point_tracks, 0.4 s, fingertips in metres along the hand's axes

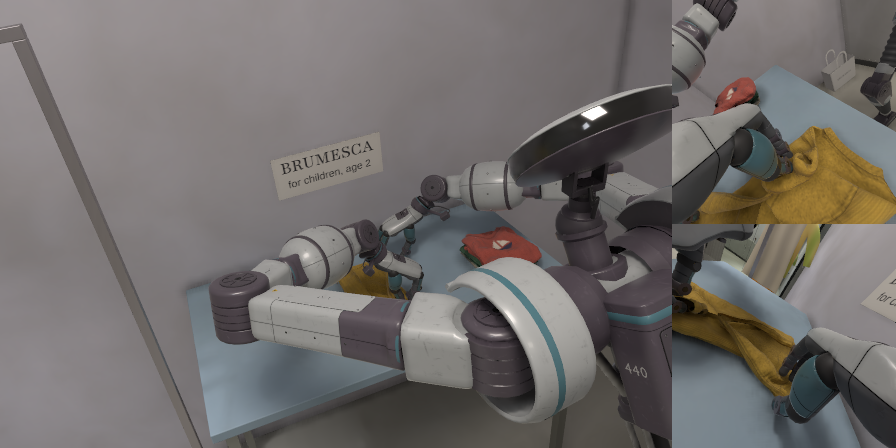R 183 100 1702, -5 86 51, -99 3 -16, 37, tips 21 30 153, 30 87 155, 6 87 154. L 195 215 1493, 9 85 51, -98 18 -12, 0, tips 23 -50 154, 31 -69 157, 7 -58 154. Base. Camera 1030, -13 -84 -53
0: (396.9, 221.9, 1.641)
1: (401.4, 254.1, 1.706)
2: (384.0, 254.9, 1.697)
3 thumb: (0.021, 0.030, 0.153)
4 index: (0.030, 0.087, 0.155)
5 middle: (0.006, 0.087, 0.154)
10: (403.9, 265.1, 1.431)
11: (401.6, 301.0, 1.492)
12: (408.5, 299.6, 1.494)
13 thumb: (0.023, -0.050, 0.154)
14 index: (0.031, -0.069, 0.157)
15 middle: (0.007, -0.058, 0.154)
base: (0.000, 0.000, 0.000)

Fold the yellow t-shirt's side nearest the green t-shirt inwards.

0: (395.5, 222.9, 1.641)
1: (402.7, 254.6, 1.706)
2: (383.6, 256.2, 1.698)
3 thumb: (0.021, 0.025, 0.153)
10: (403.9, 265.1, 1.432)
11: (401.5, 301.0, 1.492)
12: (408.5, 299.6, 1.494)
13 thumb: (0.026, -0.085, 0.138)
14 index: (0.028, -0.041, 0.144)
15 middle: (0.007, -0.049, 0.149)
